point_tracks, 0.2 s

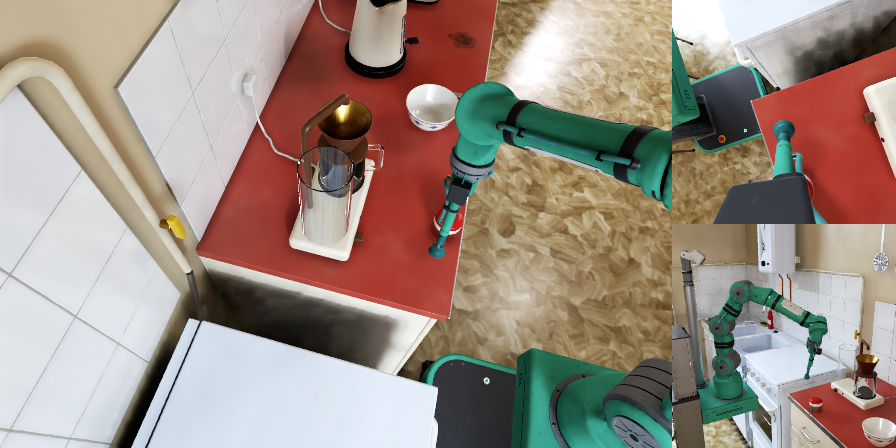R 197 55 873, -9 70 70, -90 -36 24, 40. Camera 900, 3 -49 -87
0: (452.6, 206.4, 0.789)
1: (450.4, 257.0, 0.866)
2: (421.1, 245.5, 0.880)

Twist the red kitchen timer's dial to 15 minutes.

0: (460.1, 191.0, 0.795)
1: (457.7, 237.2, 0.883)
2: (428.1, 228.3, 0.892)
